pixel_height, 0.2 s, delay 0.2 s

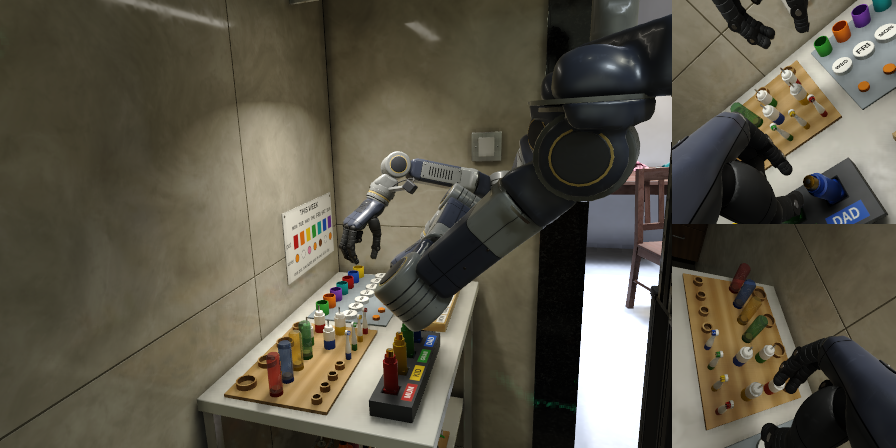R 47 343 1118, 1 100 0, -90 1 -44, 39, tips 15 20 124, 24 73 125, 6 74 126, -10 41 66, -21 39 60. L 144 402 988, 3 100 0, 93 -3 -37, 10, tips 15 -28 124, 15 -61 126, 7 -45 63, -10 -43 56, -22 -42 51. Base. Camera 545, -1 23 97, 100 6 0

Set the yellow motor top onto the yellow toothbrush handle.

R342291118500431501500t500500500i500499500m500500500r500500499l500500500 L404287195500500501504t500502500i499494500m500501509r500503508l501502506 B500500500
